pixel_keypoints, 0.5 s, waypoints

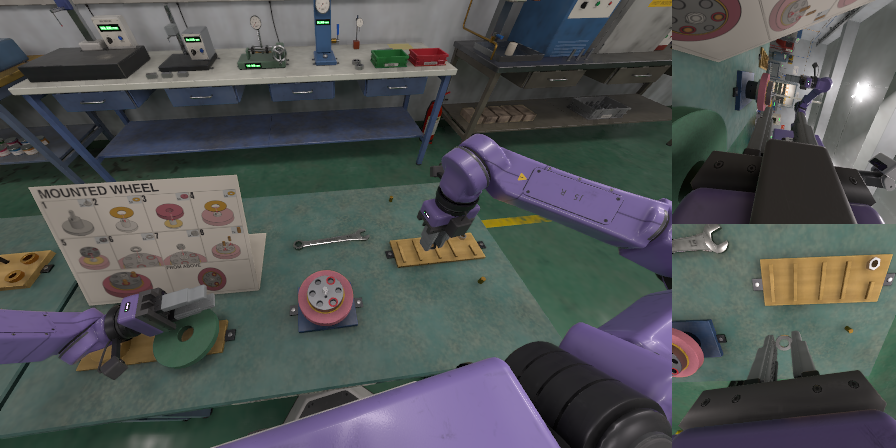R 219 40 528, 1 64 77, 96 -21 16, 23. L -268 149 472, 94 -26 22, 0 -64 -77, 32. Base. Head -14 50. Camera 586, 0 -64 -77

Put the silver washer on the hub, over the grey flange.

R514519384502573405519567405 L302639500 B500500500
